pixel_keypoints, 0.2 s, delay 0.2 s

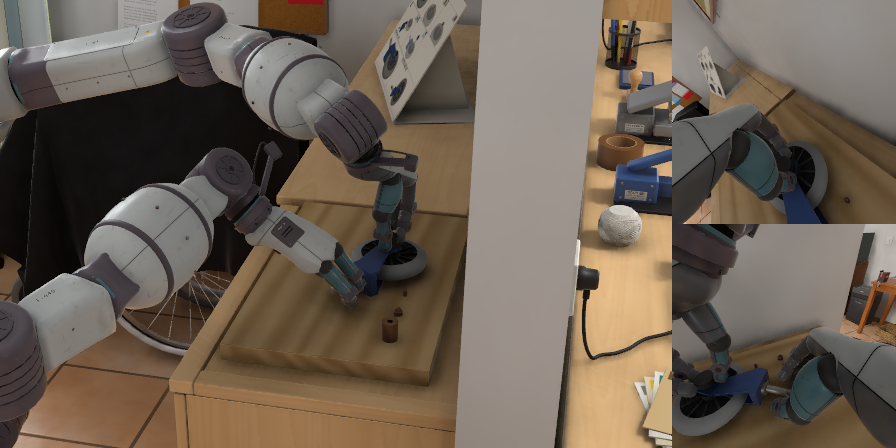R 8 91 1739, 44 57 69, 63 35 -69, 30, tips 21 33 154, 30 83 154, 6 83 154. L 88 18 1814, -2 90 43, -45 38 -81, 21, tips 23 -36 153, 30 -78 155, 6 -77 154. Camera 916, 0 -90 -45

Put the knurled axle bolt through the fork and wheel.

R469519501497578498511592503t500508499i500493500m500491500 L553414500544517508558514493t500489498i500510497m499502499
